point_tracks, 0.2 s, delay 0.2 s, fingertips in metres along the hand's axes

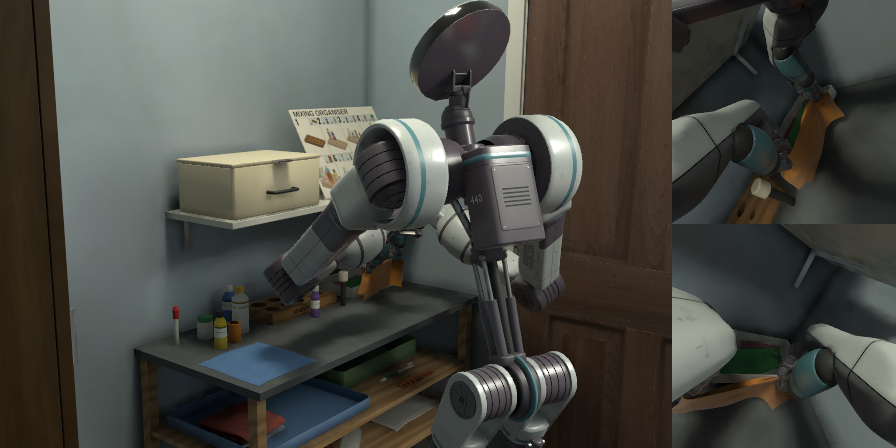R 201 108 2555, -14 94 31, -32 -34 89, 0, tips 24 54 153, 30 73 153, 6 63 155. L 109 136 2448, -25 90 37, 19 42 -89, 0, tips 21 -49 154, 30 -66 156, 6 -65 155. Base. Camera 718, 0 -98 -19
0: (400.8, 221.5, 2.518)
1: (395.9, 256.2, 2.546)
2: (393.6, 253.9, 2.564)
3 thumb: (0.024, 0.054, 0.153)
4 index: (0.030, 0.073, 0.153)
5 middle: (0.006, 0.063, 0.155)
10: (378.8, 231.9, 2.404)
11: (369.5, 266.6, 2.439)
12: (368.1, 263.7, 2.457)
13 thumb: (0.021, -0.049, 0.154)
14 index: (0.030, -0.066, 0.156)
15 middle: (0.006, -0.065, 0.155)
base: (0.000, 0.000, 0.000)

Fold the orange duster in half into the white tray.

0: (400.4, 221.8, 2.528)
1: (395.2, 256.3, 2.557)
2: (393.0, 254.0, 2.575)
3 thumb: (0.023, 0.065, 0.148)
4 index: (0.030, 0.070, 0.152)
5 middle: (0.007, 0.057, 0.152)
10: (378.3, 232.6, 2.414)
11: (368.5, 266.9, 2.450)
12: (367.1, 263.9, 2.468)
13 thumb: (0.023, -0.067, 0.149)
14 index: (0.029, -0.052, 0.151)
15 middle: (0.006, -0.059, 0.152)
